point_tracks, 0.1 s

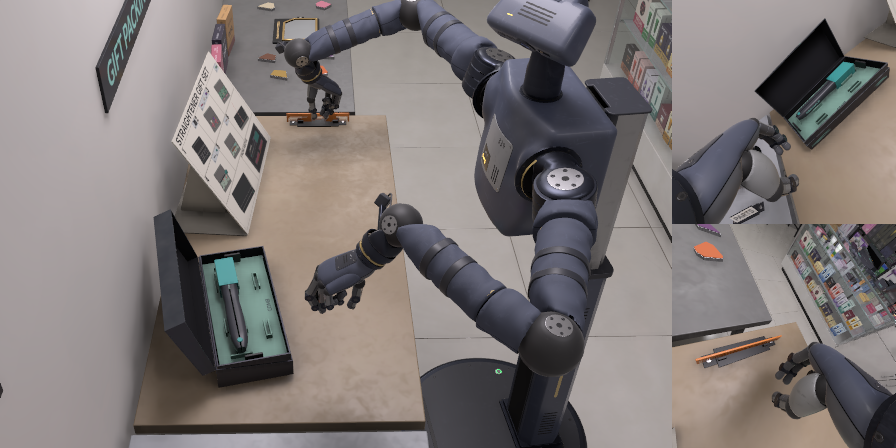R -45 -301 2139, -13 82 56, 79 -25 55, 17, tips 15 31 125, 23 63 126, 7 63 125, -10 40 66, -21 39 60. L 1 145 1436, -1 77 64, 100 -3 5, 38, tips 15 -21 124, 23 -73 126, 6 -73 126, -10 -41 66, -22 -39 60. Base. Camera 2112, 1 -77 -64
0: (323.9, 71.6, 2.072)
1: (313.1, 113.6, 2.128)
2: (324.1, 111.3, 2.149)
3: (0.015, 0.031, 0.125)
4: (0.023, 0.063, 0.126)
5: (0.007, 0.063, 0.125)
6: (-0.010, 0.040, 0.066)
7: (-0.021, 0.039, 0.060)
10: (336.4, 253.4, 1.359)
11: (351.4, 301.6, 1.437)
12: (320.0, 302.6, 1.434)
13: (0.015, -0.021, 0.124)
14: (0.023, -0.073, 0.126)
15: (0.006, -0.073, 0.126)
16: (-0.010, -0.041, 0.066)
17: (-0.022, -0.039, 0.060)
base: (0.000, 0.000, 0.000)

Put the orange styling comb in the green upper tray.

0: (320.8, 68.5, 2.094)
1: (313.6, 111.1, 2.149)
2: (322.2, 106.9, 2.175)
3: (0.015, 0.030, 0.125)
15: (0.006, -0.074, 0.126)
16: (-0.010, -0.040, 0.066)
17: (-0.021, -0.039, 0.060)
